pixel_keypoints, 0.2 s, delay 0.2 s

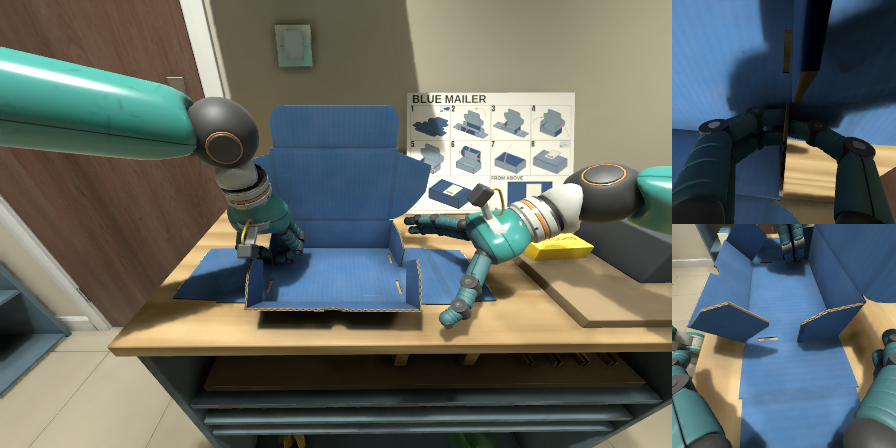R 131 64 362, -82 43 37, 7 -57 82, 126, tips 0 -102 125, 12 101 129, -12 99 131. L -107 61 416, 6 67 74, -100 4 5, 0, tips 0 10 129, 12 -5 131, -12 -5 130. Base. Head 0 31. Camera 277, 0 -85 -52

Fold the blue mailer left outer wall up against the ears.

R627519536562622516545522510t500500500i500501499m500503497 L421483507436552503447552503t500488494i500516485m500510496 B500500500 E501500
